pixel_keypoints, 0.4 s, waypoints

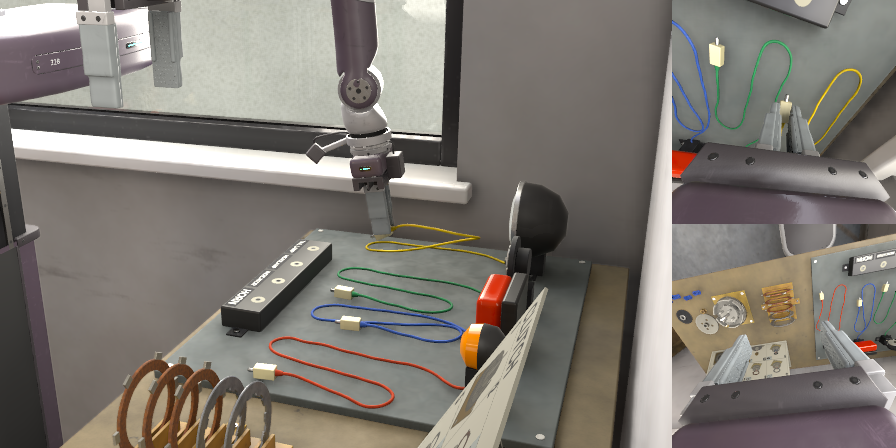R -188 -133 780, 1 94 34, 34 -32 88, 94. L 75 0 1311, 17 93 32, 27 -35 90, 14. Base. Camera 531, -1 -94 -34

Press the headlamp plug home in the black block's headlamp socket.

R290115500268307500334276500 L462402485508492466504499475 B500500500
